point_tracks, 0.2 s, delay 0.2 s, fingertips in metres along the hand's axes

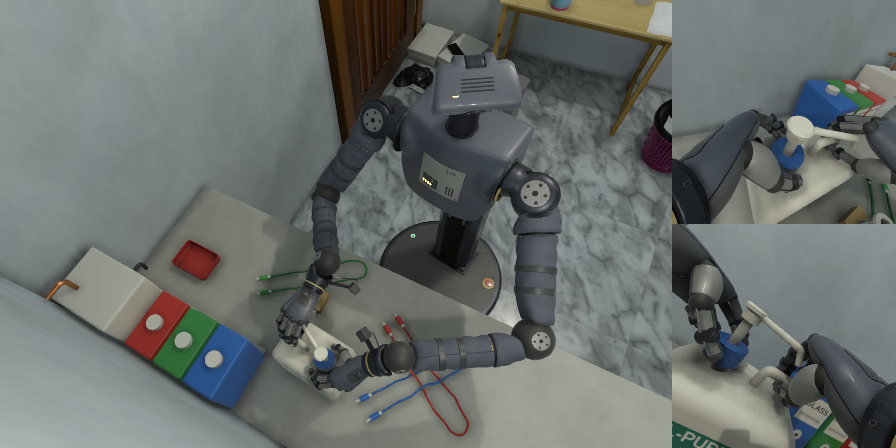R -107 306 1202, -26 89 38, -44 25 -87, 10, tips 15 33 124, 21 57 125, 5 57 125, -13 57 122, -28 54 109. L -29 353 1172, -51 -9 85, 63 -71 31, 67, tips 15 -6 124, 23 -88 125, 6 -88 125, -10 -40 66, -21 -39 60. Base. Camera 2147, -11 -48 -87
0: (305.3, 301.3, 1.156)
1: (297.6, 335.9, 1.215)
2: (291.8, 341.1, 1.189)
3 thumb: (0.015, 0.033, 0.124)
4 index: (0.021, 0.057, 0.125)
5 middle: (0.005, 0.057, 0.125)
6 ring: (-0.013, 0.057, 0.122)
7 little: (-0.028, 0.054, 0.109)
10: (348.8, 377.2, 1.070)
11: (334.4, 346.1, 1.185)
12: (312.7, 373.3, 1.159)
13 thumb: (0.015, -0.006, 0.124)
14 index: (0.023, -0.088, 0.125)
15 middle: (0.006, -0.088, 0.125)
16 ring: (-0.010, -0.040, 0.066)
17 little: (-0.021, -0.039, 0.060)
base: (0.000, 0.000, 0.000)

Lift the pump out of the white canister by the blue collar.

0: (305.4, 301.0, 1.155)
1: (296.8, 336.5, 1.210)
2: (292.9, 340.0, 1.193)
3 thumb: (0.018, 0.063, 0.110)
4 index: (0.020, 0.041, 0.118)
5 middle: (0.005, 0.047, 0.120)
6 ring: (-0.012, 0.054, 0.120)
7 little: (-0.028, 0.055, 0.109)
10: (348.4, 377.8, 1.072)
11: (333.5, 347.5, 1.187)
12: (313.0, 373.1, 1.162)
13 thumb: (0.015, -0.010, 0.124)
14 index: (0.024, -0.084, 0.125)
15 middle: (0.006, -0.084, 0.125)
16 ring: (-0.010, -0.041, 0.066)
base: (0.000, 0.000, -0.001)
